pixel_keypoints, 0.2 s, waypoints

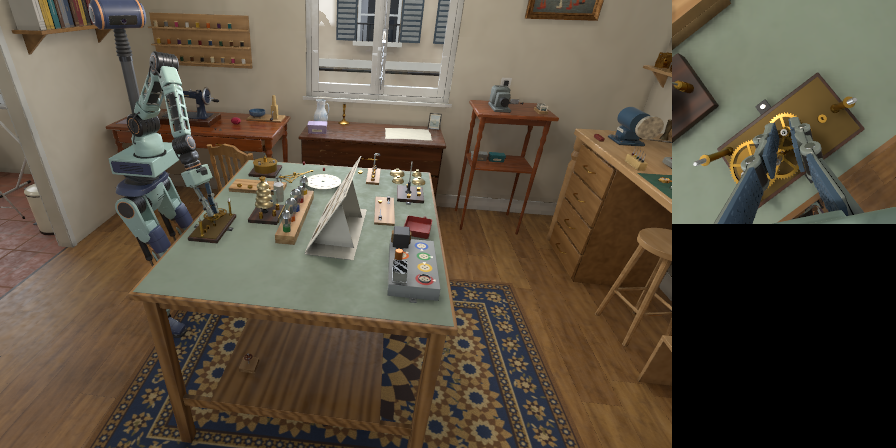R -512 -57 1676, 30 90 30, -50 42 -76, 18. Base. Camera 890, 2 -87 -50

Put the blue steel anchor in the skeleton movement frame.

R364435498 B500500500
